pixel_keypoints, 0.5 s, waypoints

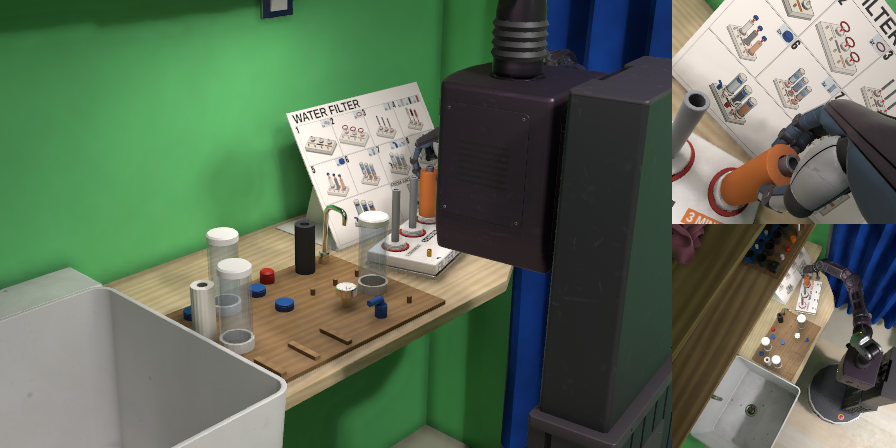R 195 -103 1910, 0 93 37, -81 -21 54, 31, tips 13 17 104, 21 60 105, 4 61 105, -9 34 48, -18 34 43. Base. Camera 733, 0 -93 -36

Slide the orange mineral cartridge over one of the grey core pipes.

R594342500604430499578421502t500491500i500510500m500509500r500500502l500500501 B500500500
